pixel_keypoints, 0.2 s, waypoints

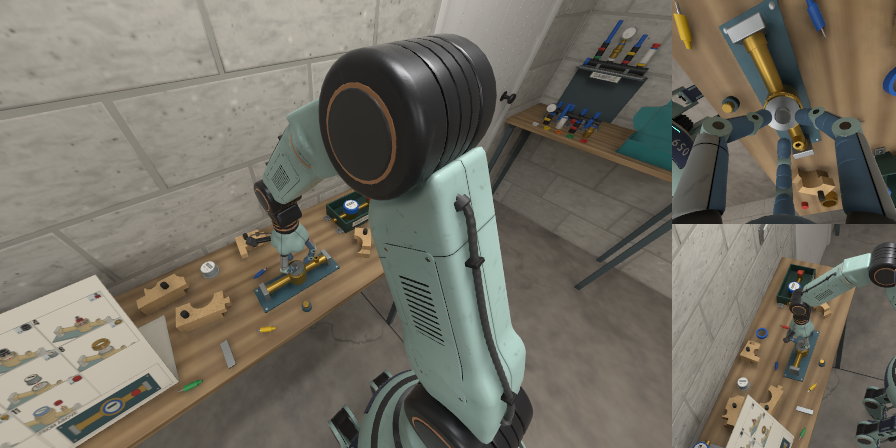R -114 105 676, 2 68 73, 28 -71 65, 36, tips 0 -25 146, 21 11 146, -25 15 148. Base. Camera 655, 0 -69 -73

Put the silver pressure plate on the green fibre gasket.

R449509502459559509460539501t500500500i500500500m503498499 B500500500
